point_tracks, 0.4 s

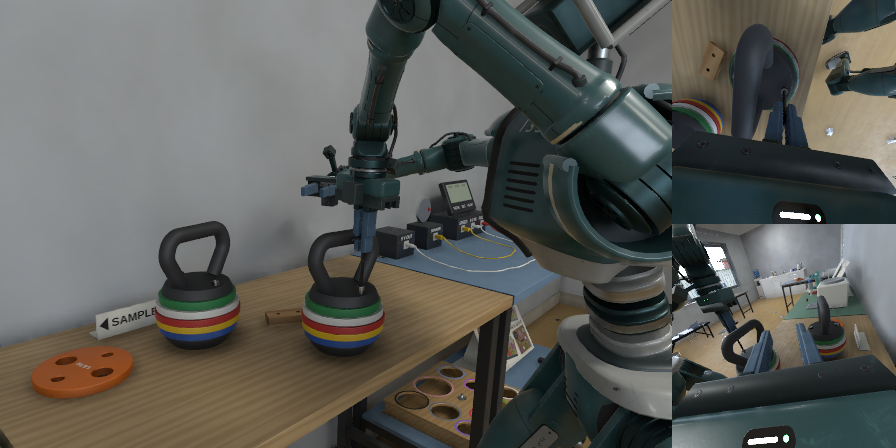R -48 -72 1097, -36 18 -91, -93 -10 35, 34. L 48 36 864, -5 97 23, 68 20 -70, 6. Base. Camera 412, 3 -98 -20
0: (332.9, 184.8, 1.207)
1: (324.5, 191.8, 1.088)
2: (302.3, 189.9, 1.107)
10: (366.8, 175.5, 0.836)
11: (367.6, 245.0, 0.855)
12: (357.1, 241.6, 0.873)
base: (0.000, 0.000, 0.000)

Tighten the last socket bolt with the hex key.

0: (332.8, 184.8, 1.207)
1: (324.3, 191.8, 1.088)
2: (302.2, 190.0, 1.107)
10: (366.7, 174.0, 0.836)
11: (365.8, 243.3, 0.856)
12: (359.1, 240.4, 0.872)
